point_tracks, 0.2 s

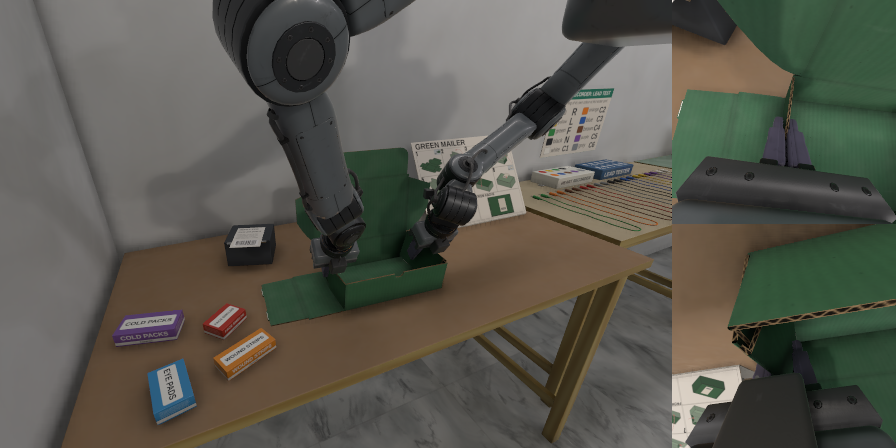R 212 71 835, -15 52 84, -95 17 -27, 25. L -18 109 772, -14 53 84, 96 -12 24, 7. Base. Camera 461, -1 -91 -41
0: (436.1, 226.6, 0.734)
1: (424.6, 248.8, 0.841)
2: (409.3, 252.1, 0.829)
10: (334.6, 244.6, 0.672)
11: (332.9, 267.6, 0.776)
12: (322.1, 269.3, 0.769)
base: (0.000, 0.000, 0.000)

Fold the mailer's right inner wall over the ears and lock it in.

0: (434.3, 228.3, 0.737)
1: (422.3, 250.0, 0.843)
2: (410.1, 252.8, 0.834)
10: (335.0, 244.9, 0.673)
11: (332.9, 268.0, 0.776)
12: (323.0, 269.6, 0.770)
